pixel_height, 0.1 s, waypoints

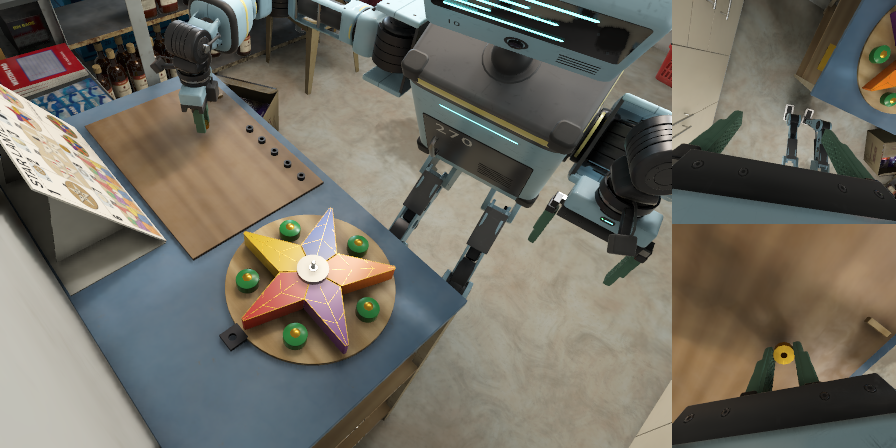R -249 744 854, 0 100 0, 4 0 100, 26. L 412 546 388, 0 100 0, -80 0 60, 110. Base. Camera 784, 7 79 61, 100 -9 0

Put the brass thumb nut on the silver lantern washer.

R221142067500468500474 L572254238 B500500500
